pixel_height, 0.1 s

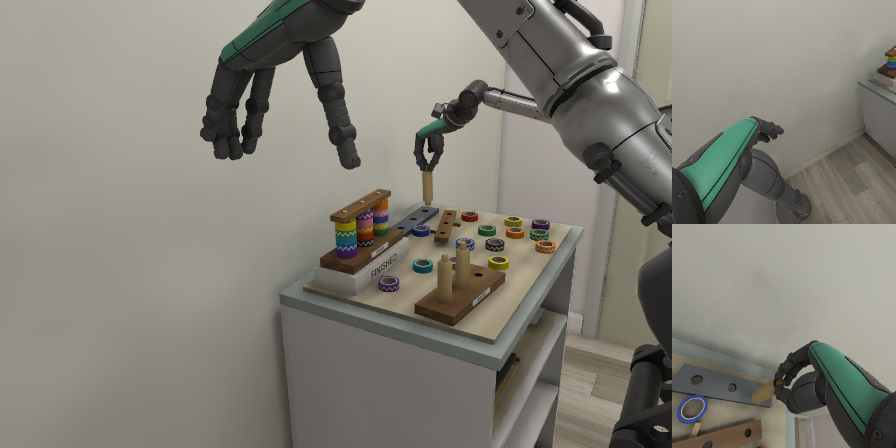R 218 375 1360, -5 100 6, -65 -8 76, 4, tips 15 39 123, 23 58 125, 6 57 124, -10 41 57, -22 41 52. L -43 111 478, 0 100 0, 83 0 -55, 96, tips 15 12 123, 21 -106 124, 4 -106 125, -13 -107 122, -28 -104 102. Base. Camera 532, -2 36 93, 100 5 0

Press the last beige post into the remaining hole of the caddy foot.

R433169161500498500496t501510497i499495498m500495498r499501499l501499501 L292147422 B500500500
